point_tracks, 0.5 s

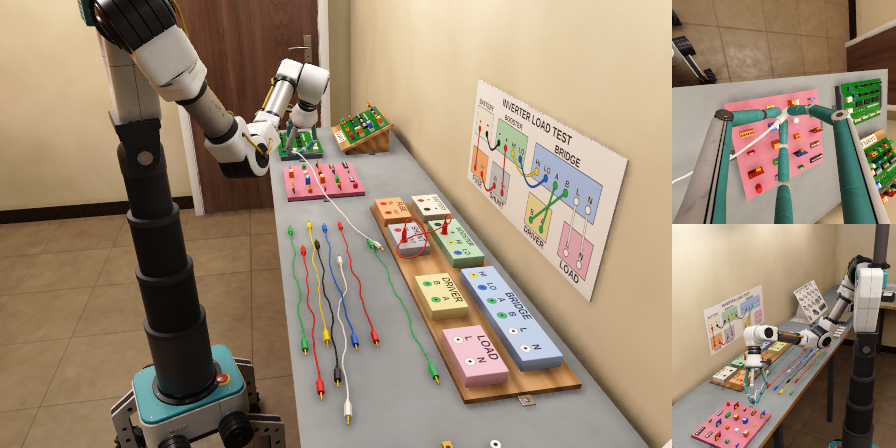R -138 -230 1636, -27 56 78, 48 -63 61, 10, tips 0 -11 198, 11 6 198, -10 5 198. Base. Camera 703, -2 -88 -47
0: (299.9, 124.5, 1.542)
1: (289.3, 153.7, 1.627)
2: (294.3, 148.6, 1.646)
3: (0.000, -0.011, 0.198)
4: (0.011, 0.006, 0.198)
5: (-0.010, 0.005, 0.198)
base: (0.000, 0.000, 0.000)

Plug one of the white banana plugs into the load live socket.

0: (299.9, 124.5, 1.542)
1: (290.1, 152.8, 1.630)
2: (293.4, 149.4, 1.643)
3: (-0.001, 0.001, 0.193)
4: (0.002, -0.002, 0.194)
5: (0.004, -0.007, 0.191)
